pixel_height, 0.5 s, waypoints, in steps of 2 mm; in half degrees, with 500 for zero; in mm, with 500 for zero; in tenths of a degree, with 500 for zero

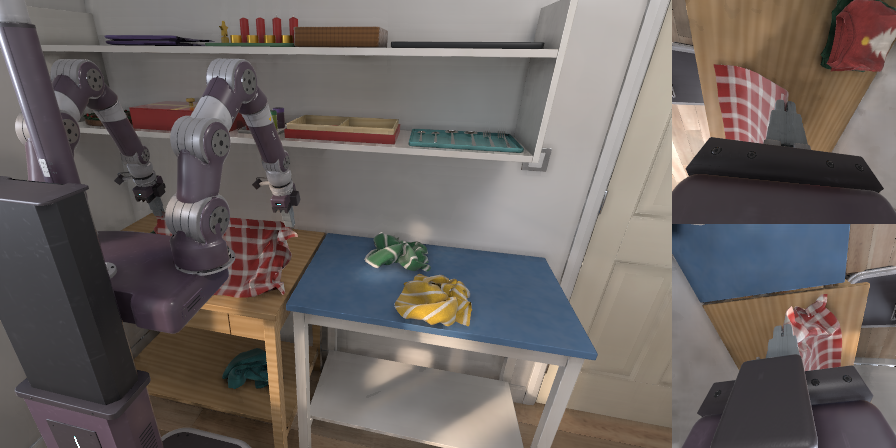R -143 495 1079, 11 96 24, -22 26 -94, 2. L -613 510 1189, 3 97 25, 22 -25 94, 3. Base. Camera 1537, 0 42 91, 100 -1 0

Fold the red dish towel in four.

R294226502503500499498 L168216494502500499501
